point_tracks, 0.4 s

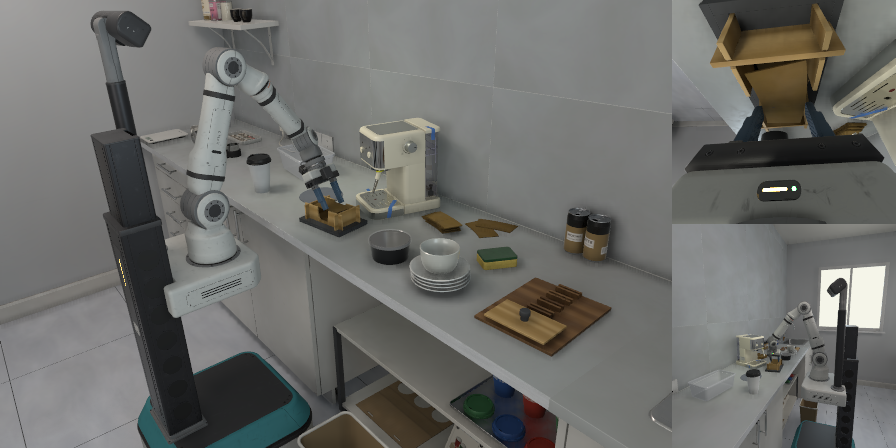R -11 -69 1806, 40 91 2, 72 -33 60, 59. Base. Camera 758, -6 -91 -41
0: (316.8, 168.0, 1.803)
1: (322.7, 205.6, 1.782)
2: (340.4, 198.0, 1.830)
base: (0.000, 0.000, 0.000)

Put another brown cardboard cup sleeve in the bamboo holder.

0: (317.6, 177.7, 1.817)
1: (323.9, 214.9, 1.797)
2: (340.7, 207.4, 1.844)
